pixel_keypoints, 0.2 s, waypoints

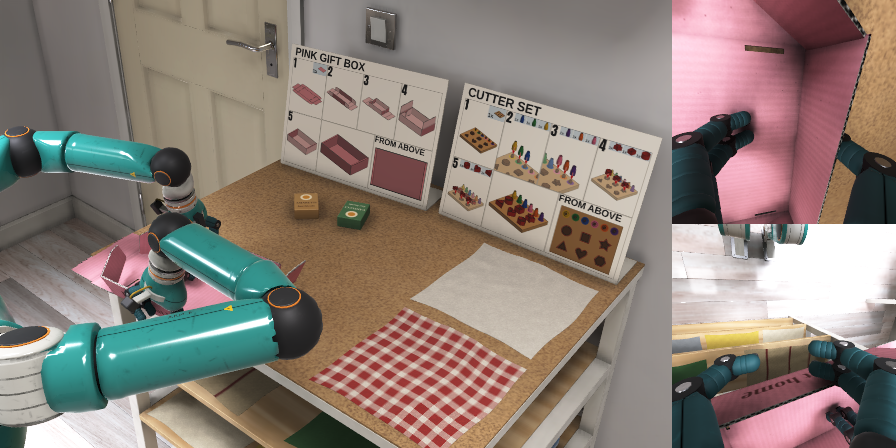R -314 185 1348, -24 72 65, -76 -56 34, 47, tips 0 -32 129, 12 31 131, -12 32 131. L -274 72 1534, 11 75 66, 54 -60 59, 68, tips 0 43 142, 12 -43 144, -12 -41 144. Base. Camera 897, 0 -85 -53

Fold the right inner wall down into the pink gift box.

R331585504337668504313637503t500500501i500500500m500500500 L346496497378534501346583500t500500501i500488501m500487501 B500500500
